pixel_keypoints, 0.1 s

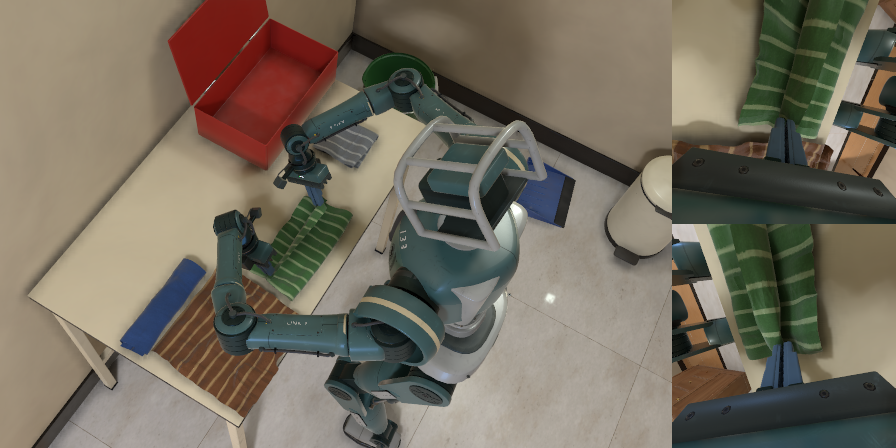R -48 -63 1978, 26 69 67, -82 -21 53, 3. L -170 114 1873, 35 53 77, 82 23 -53, 2. Base. Camera 1758, 7 -47 -88

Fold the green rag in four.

R466413503484466502474462504 L409529504434568502425563504 B500500500
